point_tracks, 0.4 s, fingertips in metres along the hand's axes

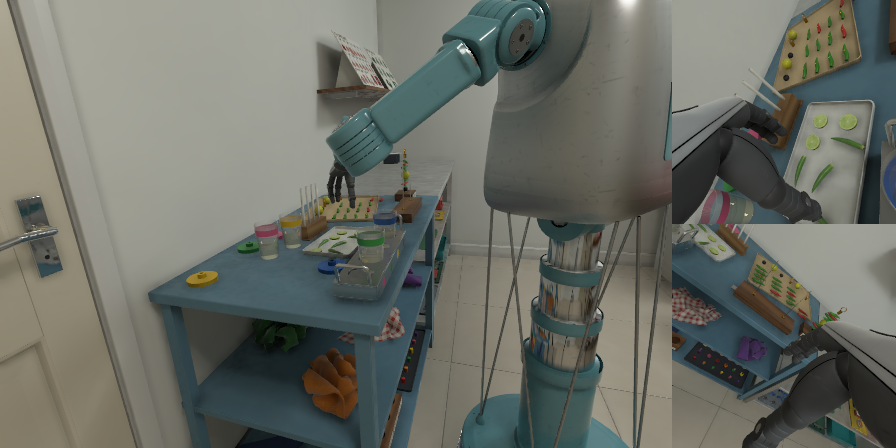R 658 -270 1207, 7 96 28, -86 -9 51, 96, tips 15 -12 123, 21 106 124, 4 106 125. L 22 -67 1050, 8 96 27, 45 21 -87, 85, tips 15 3 125, 21 -97 125, 4 -96 125. Base. Camera 378, -7 -96 -28
0: (534.4, 104.7, 1.173)
1: (551.5, 141.8, 1.178)
2: (512.2, 142.7, 1.237)
3 thumb: (0.015, -0.012, 0.123)
4 index: (0.021, 0.106, 0.124)
5 middle: (0.004, 0.106, 0.125)
10: (339.7, 158.4, 1.018)
11: (351.5, 202.8, 1.005)
12: (334.7, 197.2, 1.096)
13 thumb: (0.015, 0.003, 0.125)
14 index: (0.021, -0.097, 0.125)
15 middle: (0.004, -0.096, 0.125)
base: (0.000, 0.000, 0.000)

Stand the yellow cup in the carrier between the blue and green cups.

0: (534.4, 104.6, 1.173)
1: (551.5, 141.7, 1.178)
2: (512.2, 142.7, 1.236)
10: (305.9, 161.3, 1.043)
11: (314.8, 205.1, 1.029)
12: (304.4, 198.6, 1.124)
15 middle: (0.004, -0.097, 0.125)
